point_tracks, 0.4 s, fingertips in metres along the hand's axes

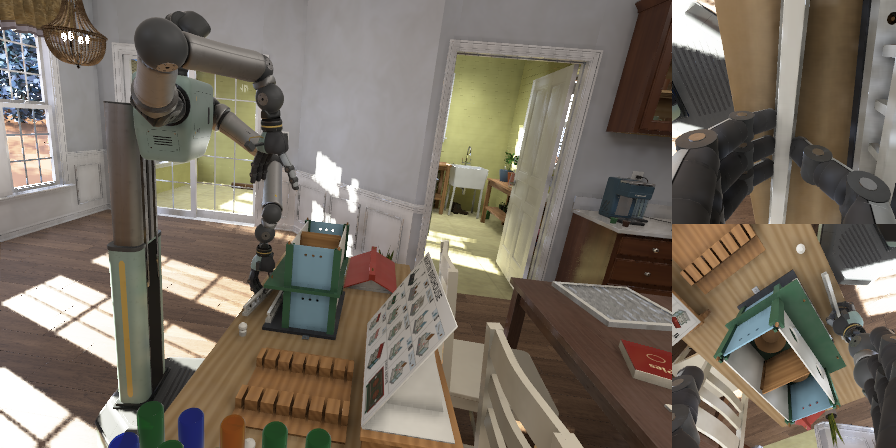R -179 -130 1105, 1 92 40, -82 -22 53, 126, tips 0 -75 145, 23 74 147, 0 74 147, -23 74 147. L -292 258 1469, -9 96 26, 96 15 -22, 7, tips 0 12 145, 23 -13 147, 0 -13 146, -23 -13 147. Base. Camera 709, 9 -96 -27
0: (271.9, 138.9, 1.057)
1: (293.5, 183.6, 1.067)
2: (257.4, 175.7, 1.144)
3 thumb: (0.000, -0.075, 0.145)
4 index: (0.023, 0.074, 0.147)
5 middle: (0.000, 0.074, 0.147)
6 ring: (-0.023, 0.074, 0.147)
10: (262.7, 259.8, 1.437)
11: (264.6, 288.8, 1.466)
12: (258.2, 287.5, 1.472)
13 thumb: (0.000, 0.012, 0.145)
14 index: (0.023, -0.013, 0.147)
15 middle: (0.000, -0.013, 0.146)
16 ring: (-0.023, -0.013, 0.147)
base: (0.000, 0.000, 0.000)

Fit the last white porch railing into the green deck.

0: (271.9, 138.9, 1.057)
1: (293.5, 183.5, 1.067)
2: (257.4, 175.6, 1.143)
3 thumb: (0.000, -0.076, 0.145)
10: (261.6, 239.1, 1.408)
11: (263.3, 268.8, 1.438)
12: (258.5, 268.0, 1.442)
13 thumb: (0.000, 0.002, 0.140)
14 index: (0.023, -0.007, 0.145)
15 middle: (0.000, -0.008, 0.144)
16 ring: (-0.023, -0.007, 0.145)
